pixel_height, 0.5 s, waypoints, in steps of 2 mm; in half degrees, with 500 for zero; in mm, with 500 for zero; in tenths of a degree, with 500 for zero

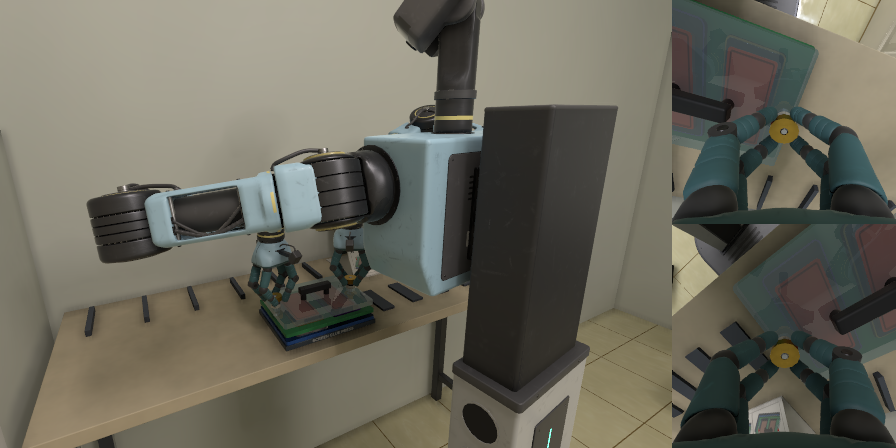R 31 381 852, 0 100 0, -100 0 6, 13, tips 18 -14 131, 19 15 131, -19 14 131, -19 -14 131. L -143 380 758, 0 100 0, -70 0 -72, 12, tips 19 14 131, 19 -14 131, -19 -14 131, -19 14 131. Base. Camera 1267, 0 27 96, 100 1 0

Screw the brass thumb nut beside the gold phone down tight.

R350277443500478500487t500508500i500492500m500492500r500510500 L274294444500479500497t500497500i500500500m500509500r500500500 B500500500
